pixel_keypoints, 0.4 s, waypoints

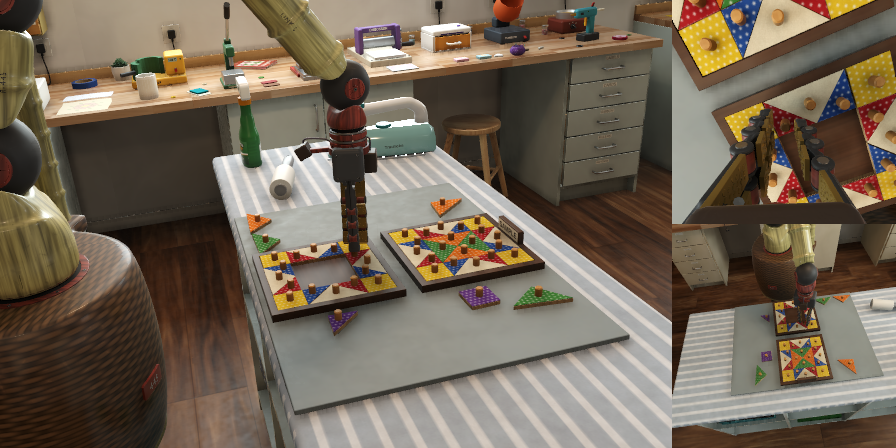R 33 23 1230, 7 91 41, -9 42 -91, 23. Base. Camera 597, -7 -91 -42

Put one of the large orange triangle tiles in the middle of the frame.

R565378580564459575571472578
